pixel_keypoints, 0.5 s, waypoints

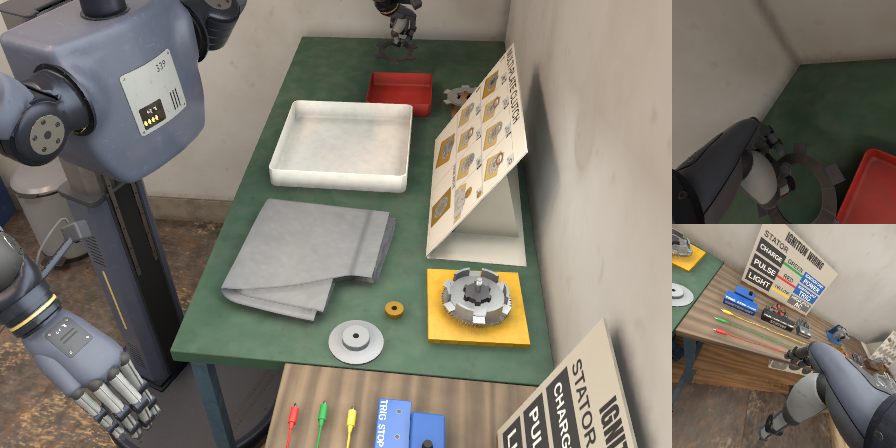R -275 212 769, 4 76 65, 87 30 -39, 96, tips 15 -12 123, 21 106 124, 4 106 125, -13 107 122, -28 104 102. L 193 -508 1755, 4 75 66, -60 54 -59, 3, tips 17 -33 107, 18 -57 108, 6 -45 63, -10 -43 56, -22 -41 51. Camera 1705, -4 -76 -65

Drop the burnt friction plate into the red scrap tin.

R251660500247725500315780501 L574206439570273443572269440t501491495i501508496m500500501r500500500l500500500
